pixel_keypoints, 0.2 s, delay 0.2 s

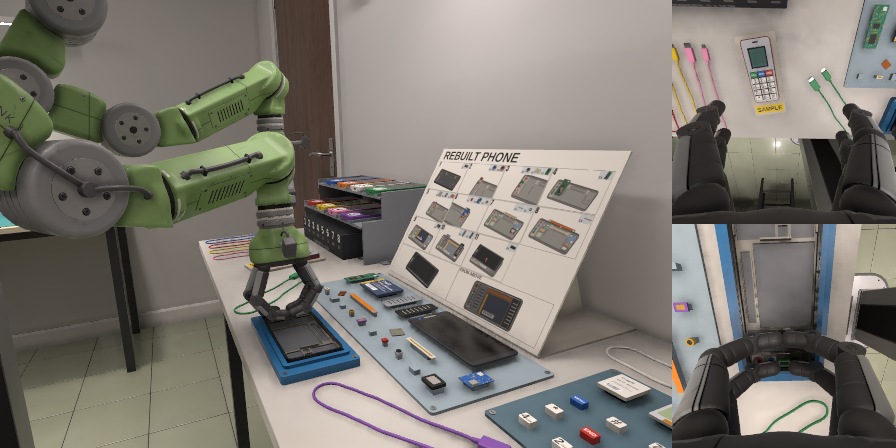R -80 152 707, 10 99 7, -93 12 -35, 0, tips 18 -8 130, 18 5 130, -18 12 131, -18 -12 131. L -138 -60 1005, 5 98 20, 36 17 -92, 126, tips 18 74 147, 18 -74 147, -18 -74 147, -18 74 147. Base. Camera 303, -5 -98 -19

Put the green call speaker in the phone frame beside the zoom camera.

R442529500457636501442640499t500495501i500506501m500501499r500500499 L435381500 B500500500
